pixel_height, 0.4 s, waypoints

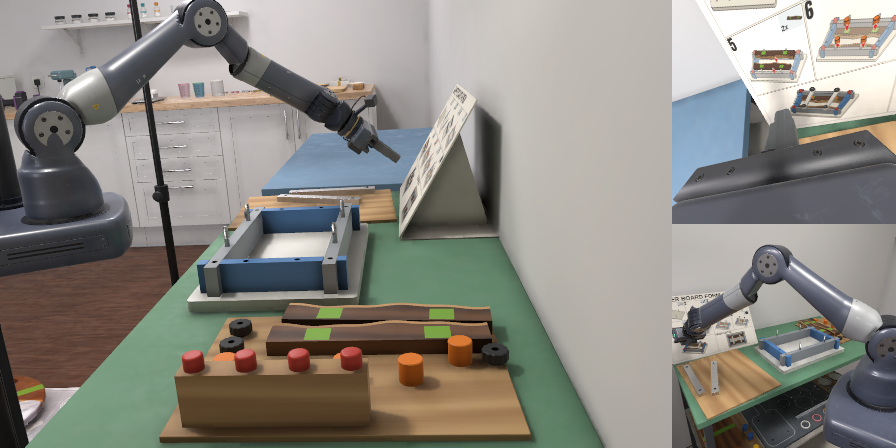R 127 278 1498, 77 63 10, 3 13 -99, 0. Base. Camera 379, -2 28 96, 100 7 0

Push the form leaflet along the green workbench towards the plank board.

R402155089504501487501 B500500500
